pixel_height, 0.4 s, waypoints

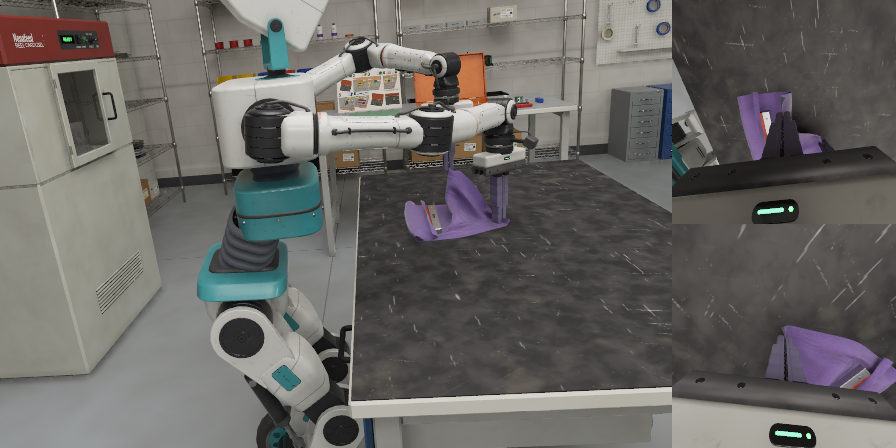R 362 450 1310, -1 100 -1, -87 -1 -50, 2. L 270 344 1461, 0 100 0, 100 0 -7, 2. Base. Camera 606, -3 31 95, 100 9 0

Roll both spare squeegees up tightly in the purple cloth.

R493207187501522499498 L448165260500500500498 B500500500
